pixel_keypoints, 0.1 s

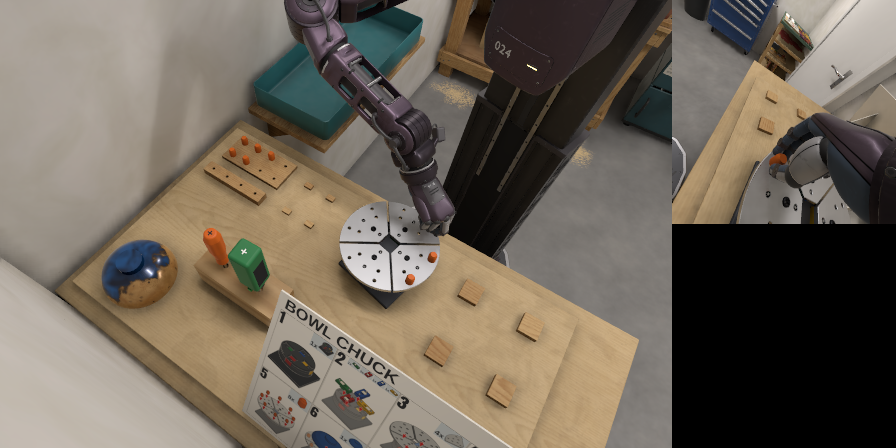R 184 -1 840, -1 51 86, 58 70 -41, 10, tips 13 27 104, 20 49 105, 6 50 105, -8 35 48, -18 35 44. Base. Camera 854, 2 -51 -86

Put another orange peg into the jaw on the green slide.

R608446504590493501597505506t501507499i499496499m500496498r500499501l500500500 B500500500
